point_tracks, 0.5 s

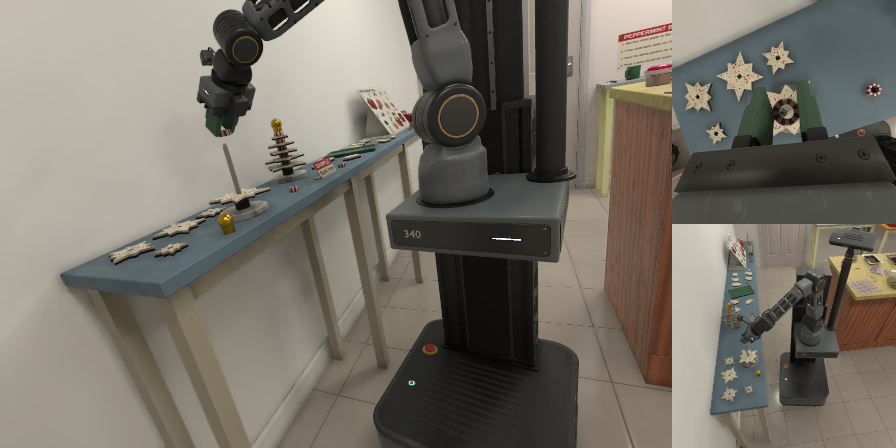R -249 -213 718, -40 62 68, 61 -37 70, 26. Base. Camera 1042, -20 -93 -32
0: (230.0, 73.3, 0.637)
1: (210.3, 126.2, 0.702)
2: (228.5, 122.7, 0.735)
base: (0.000, 0.000, 0.000)

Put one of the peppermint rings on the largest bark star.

0: (228.9, 77.8, 0.635)
1: (209.7, 130.5, 0.700)
2: (226.4, 127.2, 0.730)
